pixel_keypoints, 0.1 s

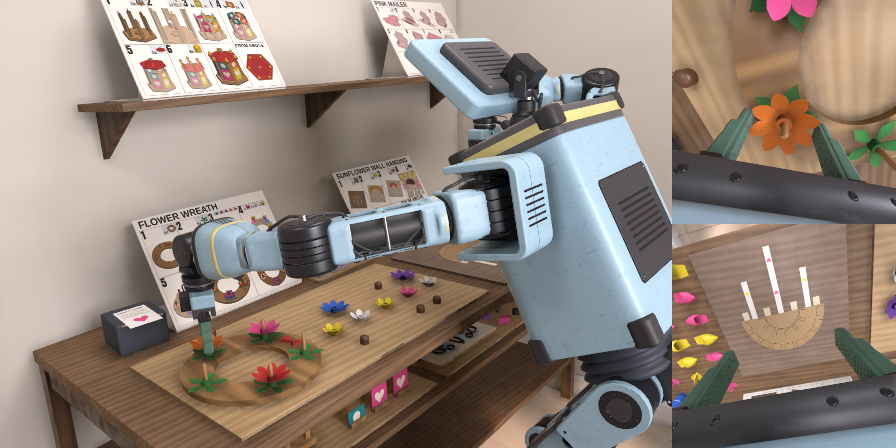R 448 -167 1749, 6 96 26, -69 23 -69, 110. L -279 250 1252, 6 97 25, 29 23 -93, 68. Base. Camera 600, -6 -96 -26

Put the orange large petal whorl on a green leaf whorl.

R647356500 L364593500373686494369657505 B500500500
